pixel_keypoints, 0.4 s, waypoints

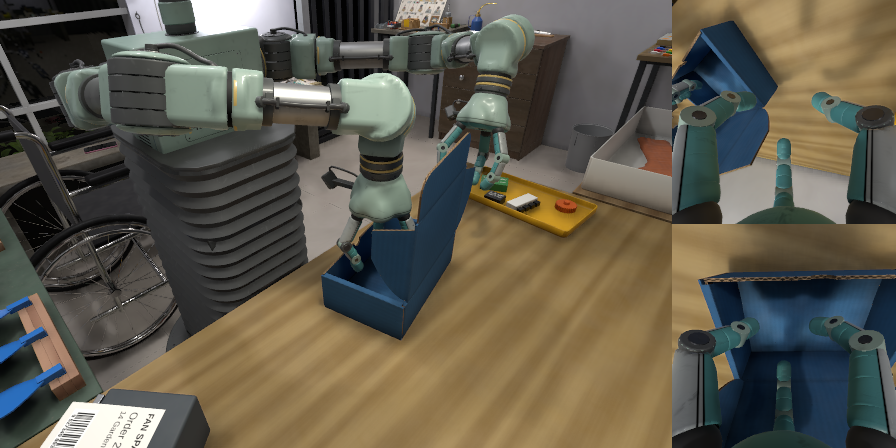R 69 51 641, 4 83 56, 90 -28 34, 60, tips 0 -38 147, 33 19 147, -33 19 147. L 247 -85 738, -18 96 22, 54 -9 84, 66, tips 0 41 147, 36 -20 147, -36 -21 146. Base. Camera 485, -5 -83 -56

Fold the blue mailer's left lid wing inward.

R545505559525603554562581551t500500500i500500500m500500500 L645339475633438479621439468t500500500i500500500m500500500 B500500500
